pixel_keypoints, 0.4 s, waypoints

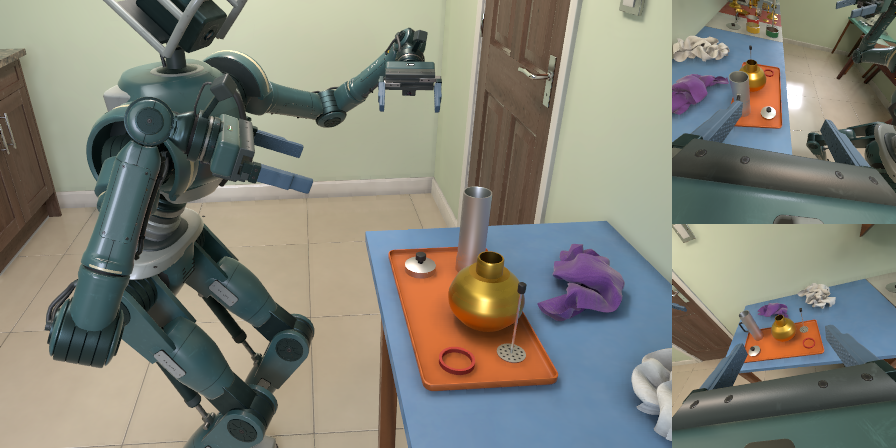R -54 -83 822, 92 25 31, 16 50 -85, 110. L 162 -262 1267, -8 82 -57, -100 -3 9, 110. Base. Camera 672, -2 -88 -47

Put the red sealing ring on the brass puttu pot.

R380376500457386500466442500 L572268500543321500602323500 B573458500
